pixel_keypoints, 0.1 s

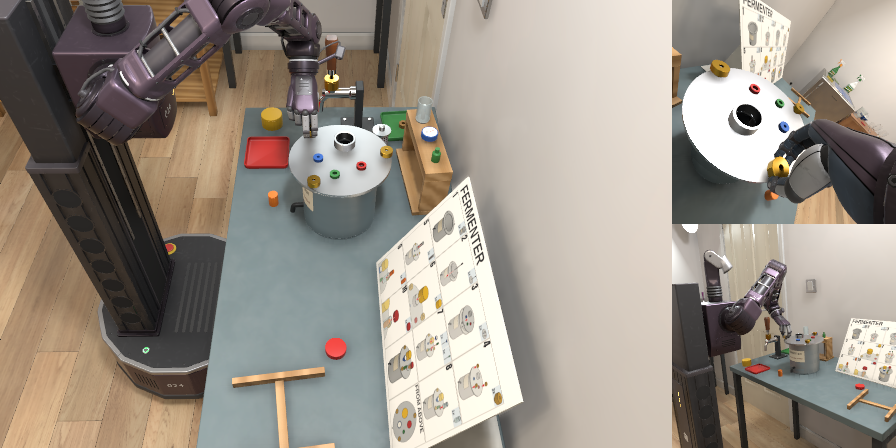R -55 -206 1197, -1 65 76, 1 76 -65, 18, tips 12 22 104, 20 54 105, 5 52 104, -9 36 47, -18 35 43. Base. Camera 1722, 1 -65 -76

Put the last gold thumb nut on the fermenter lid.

R472286499474350495475361503t501504499i499497499m500496499r500500500l500500500 B500500500
